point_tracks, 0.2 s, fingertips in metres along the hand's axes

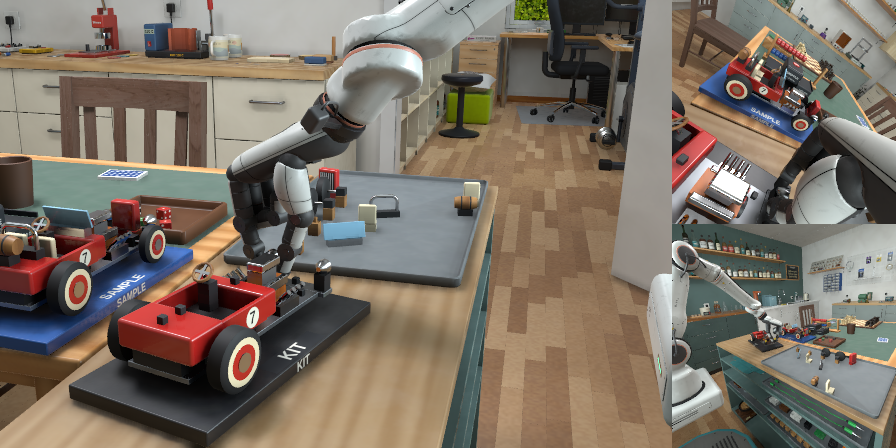R -84 45 936, -4 95 30, -86 -18 48, 3, tips 23 47 177, 23 78 179, 10 64 89, -15 61 80, -31 60 72. Base. Camera 1137, 1 -95 -30
0: (269.5, 165.6, 0.900)
1: (275.8, 260.3, 0.930)
2: (261.2, 256.7, 0.941)
3 thumb: (0.023, 0.047, 0.177)
4 index: (0.023, 0.078, 0.179)
5 middle: (0.010, 0.064, 0.089)
6 ring: (-0.015, 0.061, 0.080)
7 little: (-0.031, 0.060, 0.072)
base: (0.000, 0.000, 0.000)

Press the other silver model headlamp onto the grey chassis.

0: (270.7, 163.4, 0.901)
1: (277.4, 258.1, 0.931)
2: (262.0, 254.2, 0.943)
3 thumb: (0.023, 0.046, 0.177)
4 index: (0.023, 0.080, 0.179)
5 middle: (0.009, 0.064, 0.089)
6 ring: (-0.014, 0.061, 0.079)
base: (0.000, 0.000, -0.001)
